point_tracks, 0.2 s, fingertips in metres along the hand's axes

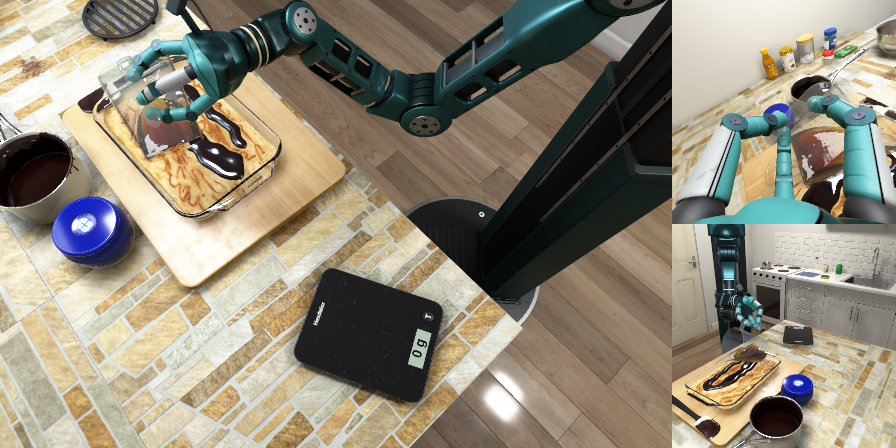R -275 -181 621, -91 37 15, 0 -37 93, 28, tips 0 -4 146, 34 20 153, -20 12 154. Camera 751, -1 -41 -91
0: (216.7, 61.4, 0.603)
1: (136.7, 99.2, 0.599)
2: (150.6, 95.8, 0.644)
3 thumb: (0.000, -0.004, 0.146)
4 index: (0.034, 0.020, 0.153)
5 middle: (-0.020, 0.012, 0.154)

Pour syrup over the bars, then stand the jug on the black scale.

0: (217.2, 60.9, 0.602)
1: (139.3, 98.0, 0.605)
2: (148.8, 95.6, 0.635)
3 thumb: (0.000, 0.013, 0.134)
4 index: (0.026, 0.015, 0.151)
5 middle: (-0.006, 0.003, 0.147)
